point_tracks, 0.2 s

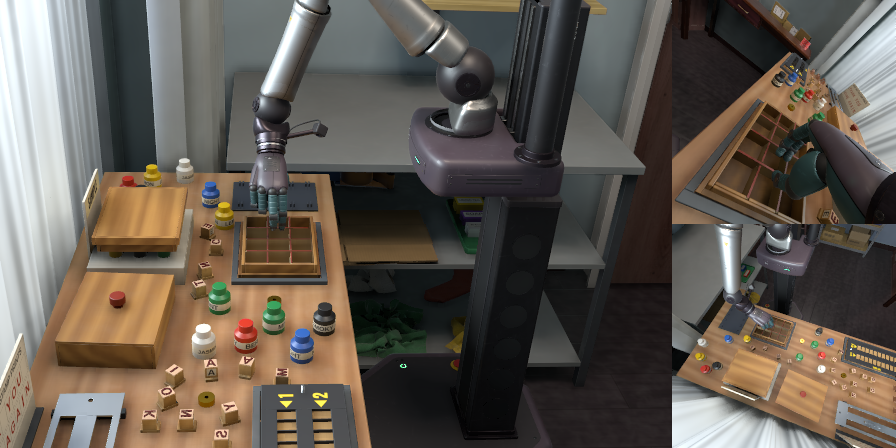R -120 -7 1689, -3 91 41, 5 41 -91, 20, tips 15 29 124, 23 64 125, 7 64 125, -10 41 64, -22 40 59. Base. Camera 1693, 5 -87 -50
0: (277.0, 164.9, 1.639)
1: (276.9, 215.8, 1.707)
2: (276.6, 223.8, 1.670)
3: (0.015, 0.029, 0.124)
4: (0.023, 0.064, 0.125)
5: (0.007, 0.064, 0.125)
6: (-0.010, 0.041, 0.064)
7: (-0.022, 0.040, 0.059)
base: (0.000, 0.000, 0.000)

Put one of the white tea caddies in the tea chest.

0: (268.9, 161.5, 1.577)
1: (270.3, 214.0, 1.646)
2: (266.5, 222.5, 1.609)
3: (0.015, 0.028, 0.124)
5: (0.007, 0.065, 0.125)
6: (-0.010, 0.041, 0.066)
7: (-0.021, 0.040, 0.059)
